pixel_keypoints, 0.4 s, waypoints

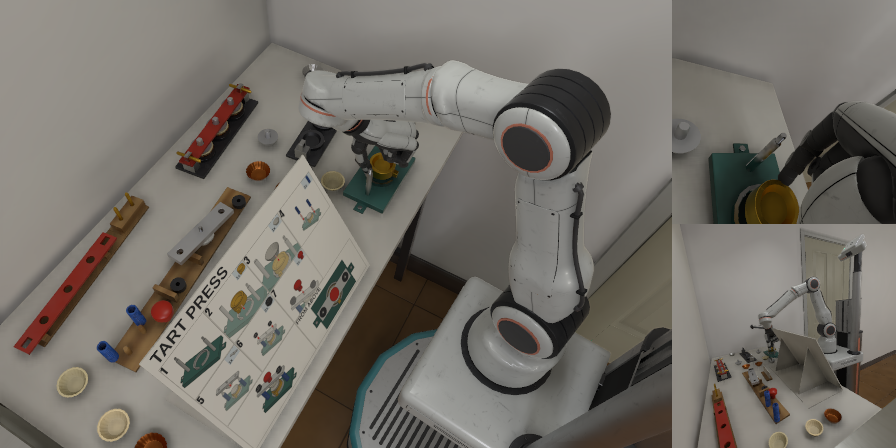R 101 -139 1164, 1 53 85, 92 -33 20, 31, tips 22 32 176, 23 104 178, 9 64 89, -14 60 80, -31 59 72. Base. Camera 973, 2 -53 -84

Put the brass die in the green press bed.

R549347500537408502552400499t504530492i503470492m500500500r500500500l501499501 B500500500
